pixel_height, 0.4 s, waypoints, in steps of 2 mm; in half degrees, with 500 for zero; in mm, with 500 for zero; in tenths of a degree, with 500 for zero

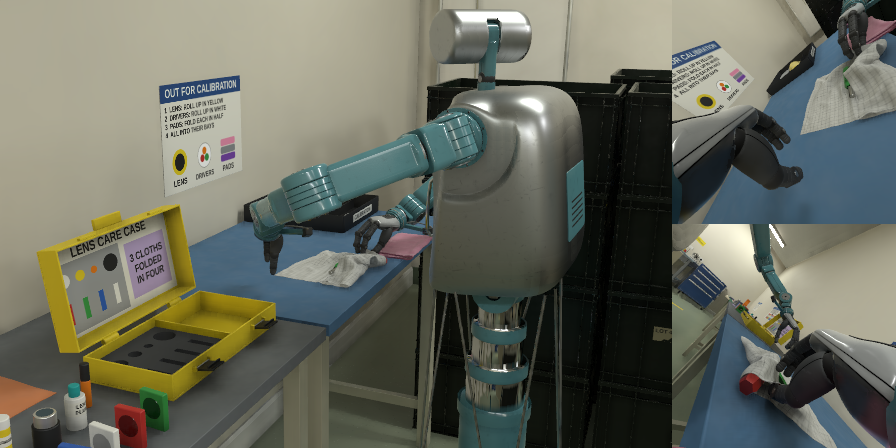R 83 611 1976, -46 77 -46, -54 -64 -54, 22, tips 15 30 123, 21 65 124, 4 68 124. L -148 575 1778, -4 97 25, 14 26 -96, 40, tips 14 -20 124, 21 -74 125, 4 -75 125. Base. Camera 1462, 0 26 97, 100 -1 0

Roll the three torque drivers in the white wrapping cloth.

R365251426497497503499t500498501i500500501m500497501 L272262444500500500501t500500500i500500500m500500500 B500500500
